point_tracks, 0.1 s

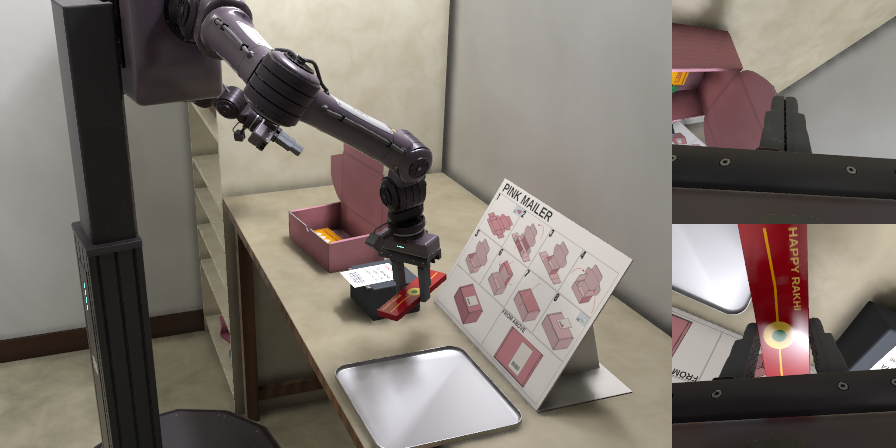R 145 127 1534, 13 89 43, -77 -18 61, 43. L -101 -194 2120, 81 57 16, 39 -72 58, 0. Base. Camera 827, 0 -92 -38
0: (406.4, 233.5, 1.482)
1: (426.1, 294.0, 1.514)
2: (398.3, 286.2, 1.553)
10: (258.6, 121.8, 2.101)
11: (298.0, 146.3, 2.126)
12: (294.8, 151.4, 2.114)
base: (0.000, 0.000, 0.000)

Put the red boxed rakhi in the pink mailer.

0: (396.2, 224.2, 1.525)
1: (416.3, 280.1, 1.566)
2: (391.3, 276.3, 1.593)
10: (258.6, 121.8, 2.101)
11: (298.5, 145.6, 2.127)
12: (294.5, 152.0, 2.113)
